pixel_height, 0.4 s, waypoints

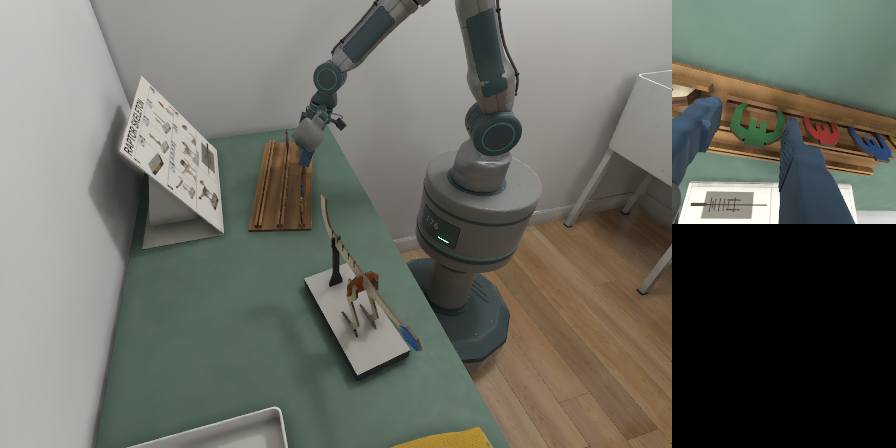R -90 587 936, -31 95 -10, 4 -10 -99, 65. Camera 649, 0 66 75, 100 0 0

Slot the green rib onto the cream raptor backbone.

R303160061500500500486
